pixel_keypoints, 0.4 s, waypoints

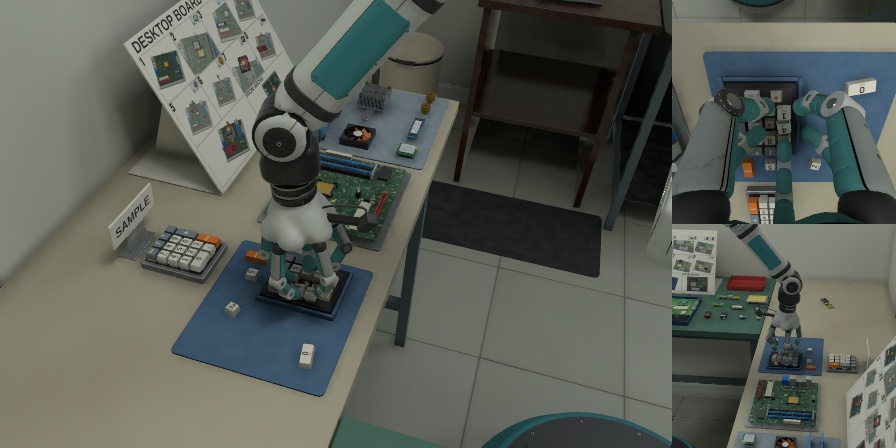R -41 78 984, 9 79 61, -95 25 -19, 43, tips 0 -30 147, 28 -9 146, 17 24 146, -17 24 146, -28 -9 146. Camera 749, 3 -76 -64

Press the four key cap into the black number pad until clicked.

R456480503504564492458595497t500496500i505499500m503505500r496504500l496499500
